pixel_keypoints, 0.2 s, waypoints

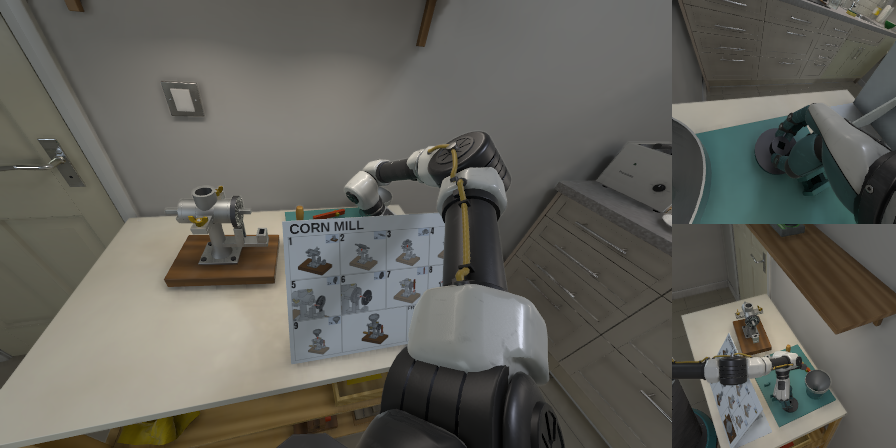R 179 44 785, 7 58 81, 88 35 -33, 24, tips 15 25 124, 25 64 125, 7 65 125, -10 41 58, -22 41 52. Base. Head -52 34. Camera 549, 8 -78 -62

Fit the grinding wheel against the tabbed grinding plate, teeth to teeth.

R559474476549508475558513481t503534487i497483494m498483493r500500499l500500500 B500500500
